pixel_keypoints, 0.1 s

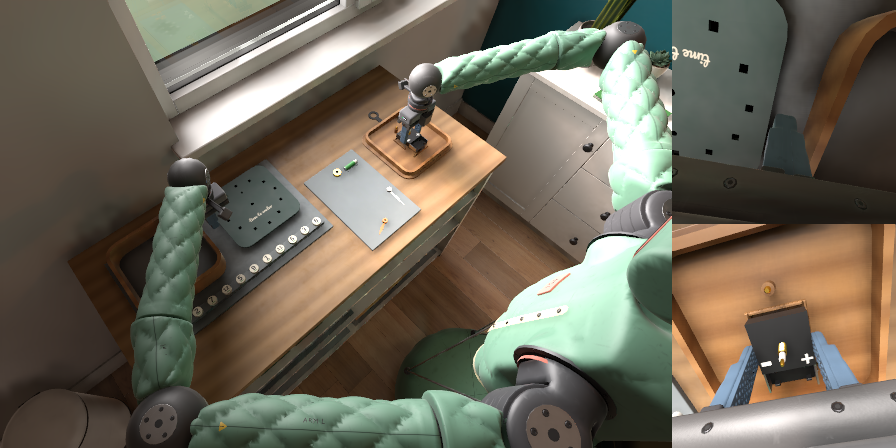R 237 -284 1213, -2 49 87, 75 -58 33, 55. L -329 -2 1031, -2 48 88, -74 58 -33, 0. Base. Camera 968, 1 -48 -88

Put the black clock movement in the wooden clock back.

R581322500566373501580357498 L365462500374502498382493501 B500500500
